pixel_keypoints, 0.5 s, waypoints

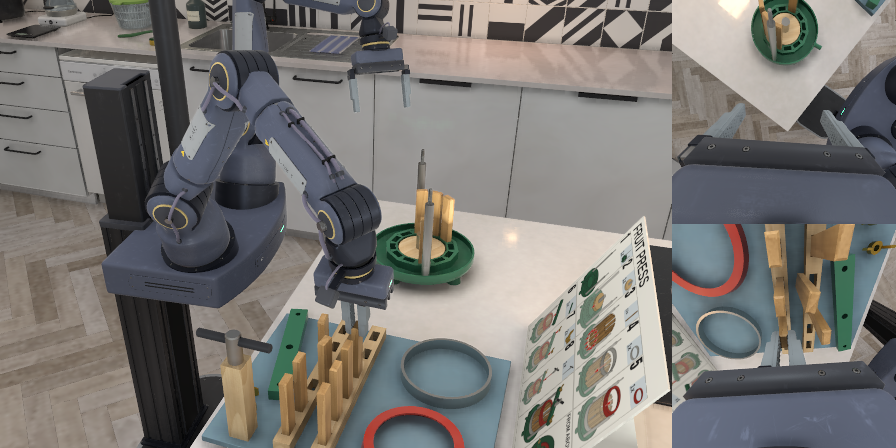R 33 161 1059, 7 78 62, -94 -16 30, 10. L 105 -273 1536, 11 99 11, -97 13 -22, 110. Base. Camera 789, -1 -87 -49

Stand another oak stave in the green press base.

R516543492526630494514626491 L539241500 B500501500
